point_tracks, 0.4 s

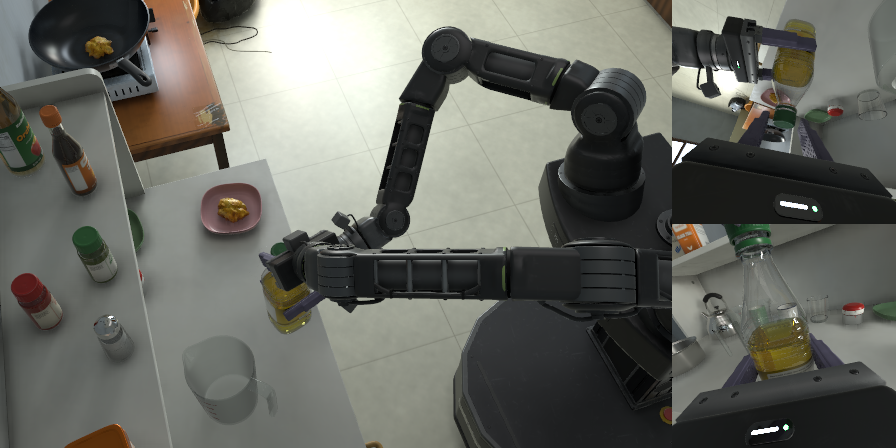R -108 138 1362, -81 56 -16, -56 -67 48, 72. L -94 47 1245, -39 -8 92, -83 46 -32, 50. Camera 2048, -1 -57 -82
0: (329.6, 260.2, 1.382)
1: (290.9, 314.5, 1.340)
2: (265.1, 279.1, 1.384)
10: (305.0, 259.0, 1.135)
11: (262.6, 260.0, 1.234)
12: (297.4, 240.6, 1.256)

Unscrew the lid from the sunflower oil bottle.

0: (329.1, 260.8, 1.382)
1: (289.6, 314.0, 1.342)
2: (265.4, 280.6, 1.383)
10: (303.2, 261.4, 1.135)
11: (273.5, 254.8, 1.242)
12: (287.2, 247.7, 1.250)
